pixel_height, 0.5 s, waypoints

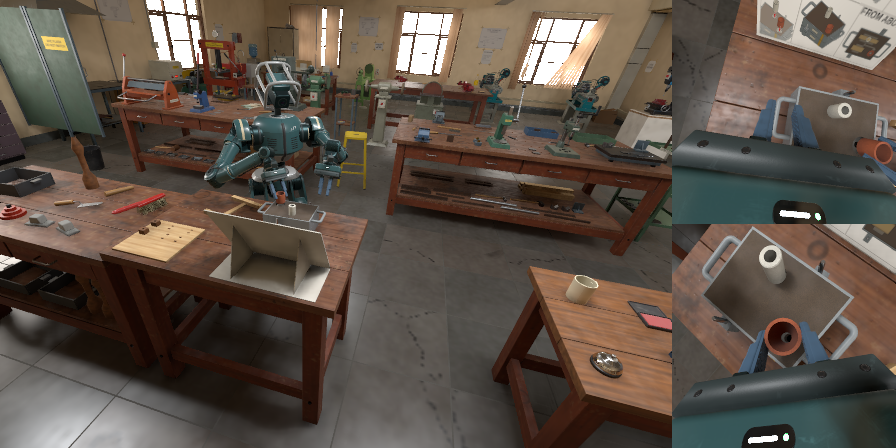R -226 643 1297, 35 83 -44, -79 1 -61, 43. L -21 575 1210, -15 82 -55, -97 -1 24, 24. Base. Camera 788, 3 52 86, 100 -6 0

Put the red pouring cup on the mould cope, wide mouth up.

R280200118500500500495 L323192213 B500500500
